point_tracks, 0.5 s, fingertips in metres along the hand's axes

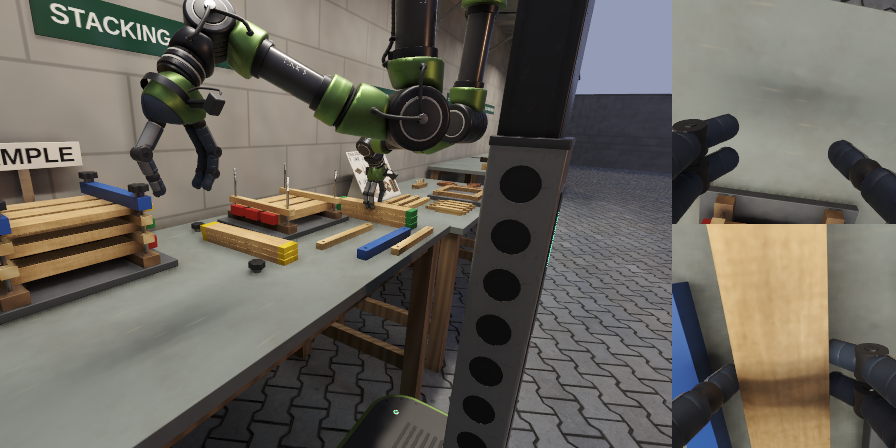R 146 -77 1325, -4 96 28, -57 20 -79, 50, tips 0 -34 145, 12 33 147, -12 33 146. L -233 -63 531, -4 96 28, -50 22 -84, 57, tips 0 37 145, 12 -37 147, -12 -36 147. Base. Camera 354, 4 -96 -28
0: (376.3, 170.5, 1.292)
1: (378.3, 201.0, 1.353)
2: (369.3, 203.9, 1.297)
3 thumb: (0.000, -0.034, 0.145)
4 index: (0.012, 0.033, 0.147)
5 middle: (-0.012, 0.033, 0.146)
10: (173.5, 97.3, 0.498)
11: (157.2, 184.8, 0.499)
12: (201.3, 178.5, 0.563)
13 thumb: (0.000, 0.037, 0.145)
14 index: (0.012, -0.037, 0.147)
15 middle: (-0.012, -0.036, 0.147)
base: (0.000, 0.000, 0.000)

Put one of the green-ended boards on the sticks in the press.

0: (376.6, 159.7, 1.281)
1: (377.7, 191.2, 1.336)
2: (370.6, 193.1, 1.293)
3 thumb: (0.000, -0.011, 0.139)
4 index: (0.012, 0.015, 0.142)
5 middle: (-0.012, 0.015, 0.142)
10: (173.4, 97.3, 0.498)
11: (157.1, 184.8, 0.499)
12: (201.2, 178.5, 0.563)
14 index: (0.012, -0.036, 0.147)
15 middle: (-0.012, -0.036, 0.146)
